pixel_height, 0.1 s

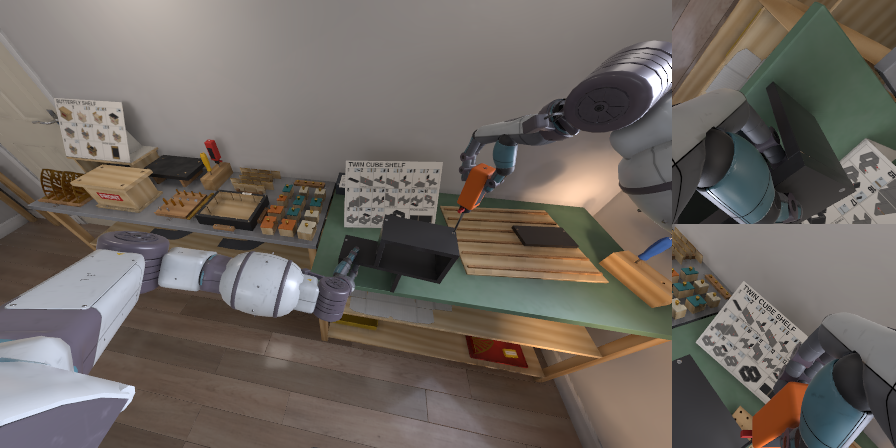R 331 299 454, 0 100 4, -19 -4 98, 34, tips 4 29 150, 30 78 154, 7 88 154. L 64 637 477, 43 -2 90, -1 -100 -1, 12, tips 19 -30 155, 30 -61 151, 6 -63 153. Base. Camera 757, 0 70 71, 100 0 0

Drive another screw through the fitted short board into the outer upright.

R471183442498501501485t519540488i499477491m500482494 L352258109499500501488t504471493i500500500m500500500 B500500500
